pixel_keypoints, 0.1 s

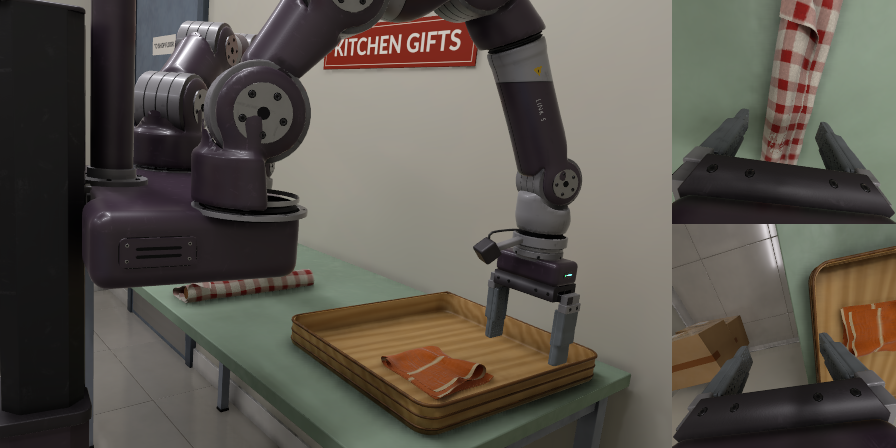R 261 162 782, -8 98 18, -57 -19 80, 94. L -202 76 1402, -7 98 18, -61 -18 77, 94. Base. Camera 444, 8 -98 -18

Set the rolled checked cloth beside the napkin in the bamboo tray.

R699547500 L415481511402544511425560512 B500500500
